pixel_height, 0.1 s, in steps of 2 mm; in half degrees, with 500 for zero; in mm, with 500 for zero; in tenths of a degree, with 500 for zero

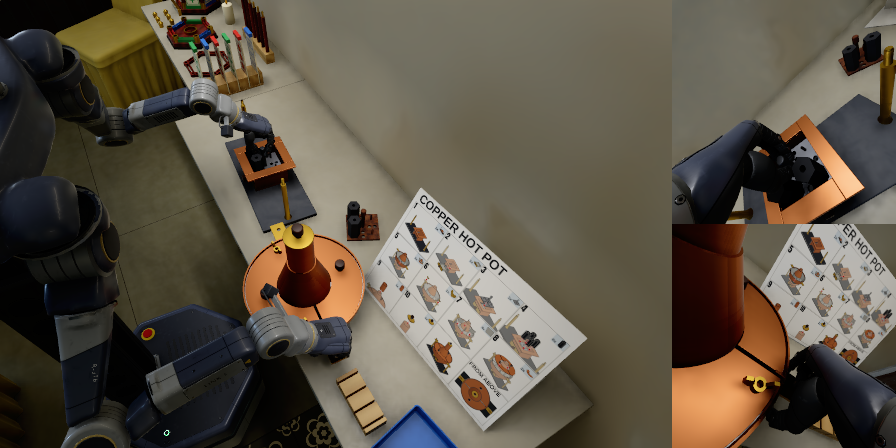R -17 912 379, 2 100 1, 91 -2 41, 37, tips 15 11 124, 15 83 126, 7 43 74, -10 40 66, -22 39 60. L -217 854 934, 0 100 0, -93 0 -36, 0, tips 15 -39 124, 24 -56 125, 6 -52 125, -10 -43 56, -22 -42 51. Base. Camera 1741, 0 79 62, 100 1 0

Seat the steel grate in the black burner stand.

R330345414500500500499t500500500i500500500m500500500l501500500 L261151444t500500501i501500500m501500500r500500500l501501501 B500500500
